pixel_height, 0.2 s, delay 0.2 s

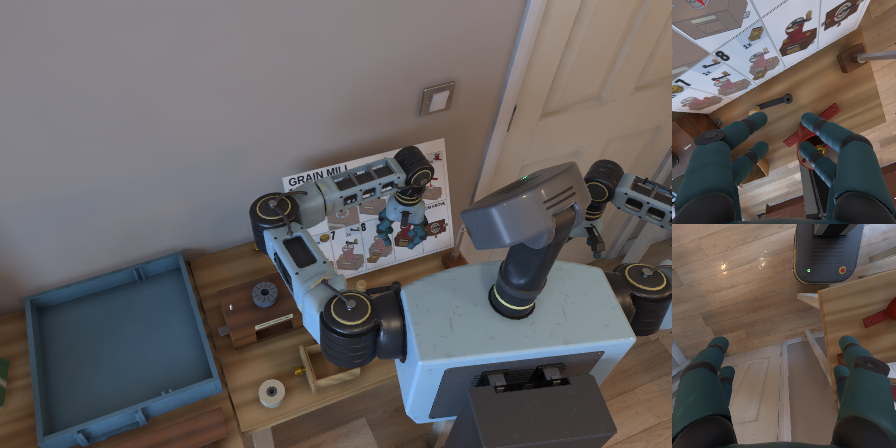R 535 1064 812, 0 100 -1, -99 0 -13, 112, tips 19 -66 131, 19 66 131, -19 66 131, -19 -66 131. L 167 1077 856, -2 100 -1, 99 1 -15, 34, tips 19 25 131, 19 -25 131, -19 -25 131, -19 25 131. Base. Camera 1274, 1 77 64, 100 -2 0

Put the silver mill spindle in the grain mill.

R566249210500500500500i500500500r500500500 L445223203501540498501t500500501i500500500m500500500r500501500 B500500500
